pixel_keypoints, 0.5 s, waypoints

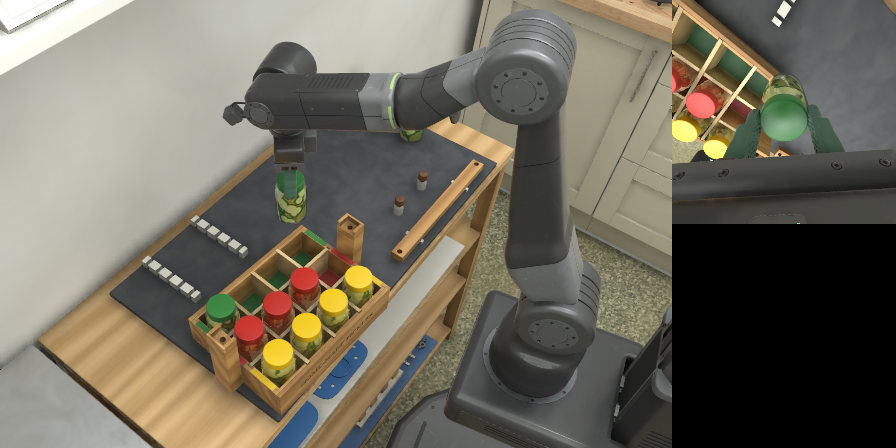R -79 -78 1159, -3 64 77, -7 -77 64, 47. Base. Camera 1056, 3 -64 -77

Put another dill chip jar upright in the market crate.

R402452406408550414408508412 B500500500
